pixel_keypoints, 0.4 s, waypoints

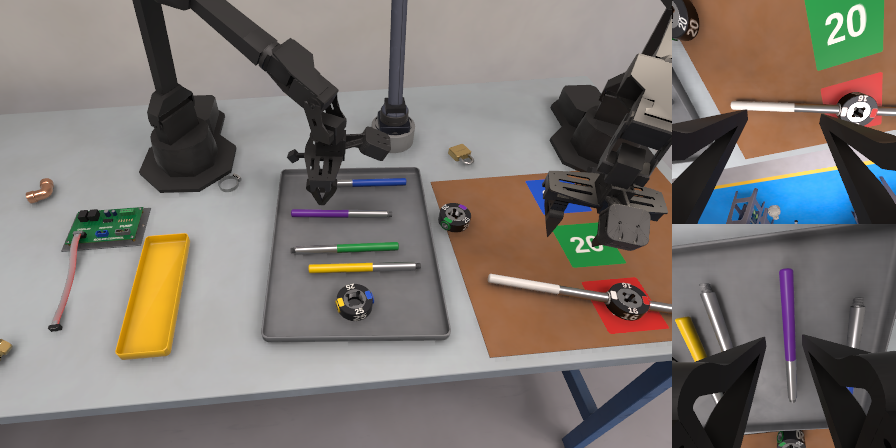R -23 -56 821, 0 67 74, 4 -74 67, 33. L 366 19 674, -3 66 75, 96 22 -15, 66. Camera 647, -2 -66 -75

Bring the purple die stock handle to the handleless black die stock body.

R484379504485472501487440505 L774434499763526500706508500
